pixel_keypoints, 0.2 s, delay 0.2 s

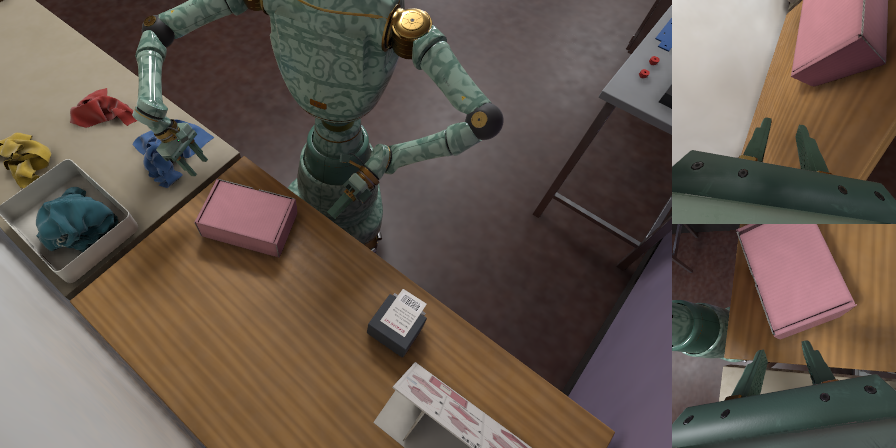R -414 -176 1465, 43 62 66, -43 78 -45, 49. L -6 -32 1389, -69 72 3, 17 11 98, 35. Base. Camera 1334, 0 -50 -86

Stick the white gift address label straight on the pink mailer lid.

R336367500 L554466499528517490526511490 B500500500
